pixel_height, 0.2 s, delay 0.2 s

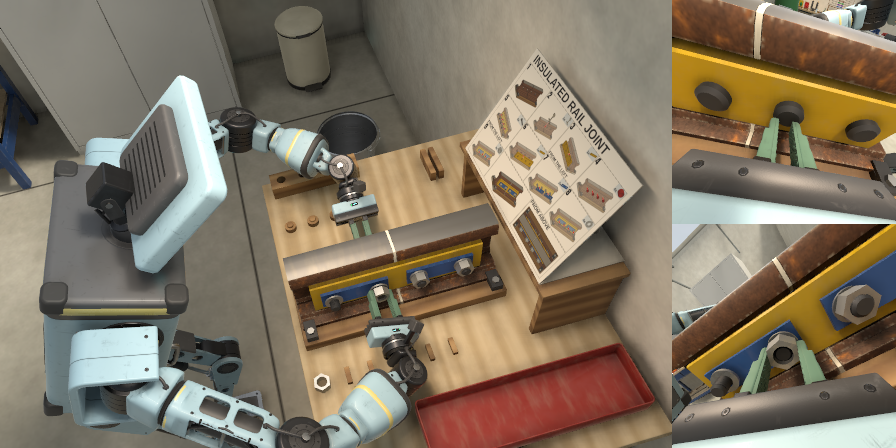R -38 1218 701, -23 0 97, 91 35 21, 36. L -69 1219 847, 22 42 -88, -97 -1 -25, 16. Base. Camera 1316, -9 79 60, 99 12 0

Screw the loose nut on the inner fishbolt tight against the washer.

R378295101477500603492 L364247098500500500500 B500500500
